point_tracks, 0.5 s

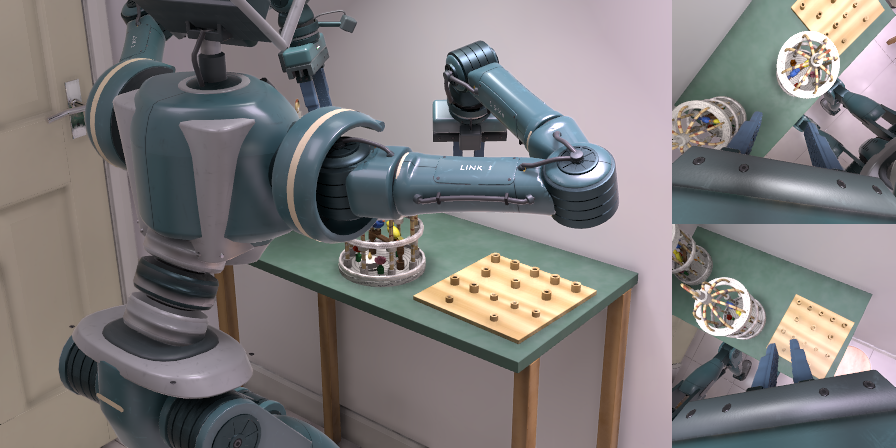R 209 -98 1669, 7 61 79, 100 0 -9, 18. L -28 -205 1857, 25 90 35, -23 41 -88, 60. Base. Camera 864, -4 -91 -41
0: (469.1, 108.5, 1.574)
1: (455.0, 161.2, 1.671)
2: (479.0, 161.0, 1.667)
10: (301.7, 41.5, 1.815)
11: (313.7, 114.2, 1.822)
12: (324.8, 100.1, 1.892)
base: (0.000, 0.000, 0.000)

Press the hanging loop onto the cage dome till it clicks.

0: (469.4, 108.5, 1.574)
1: (455.3, 161.3, 1.670)
2: (479.3, 161.1, 1.667)
10: (286.5, 42.7, 1.828)
11: (305.1, 113.5, 1.836)
12: (309.8, 99.7, 1.908)
